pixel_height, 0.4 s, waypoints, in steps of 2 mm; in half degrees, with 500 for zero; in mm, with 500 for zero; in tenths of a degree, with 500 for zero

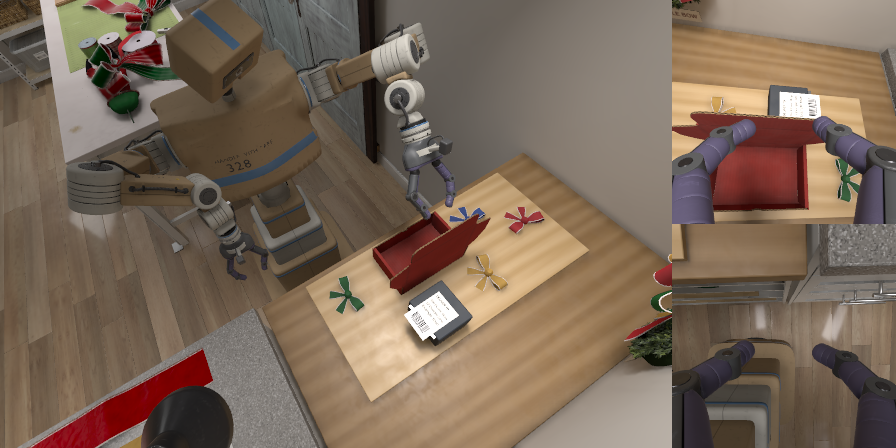R -352 874 383, 12 95 -27, -90 -1 -44, 49, tips 0 -33 146, 0 32 146. L 146 608 396, 26 70 -66, -82 -19 -53, 48, tips 0 33 146, 0 -32 147. Base. Camera 1827, -10 85 52, 99 12 0

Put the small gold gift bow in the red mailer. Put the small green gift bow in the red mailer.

R253271476500503499499i500500500 L430205606508505503499t500499499i500500500
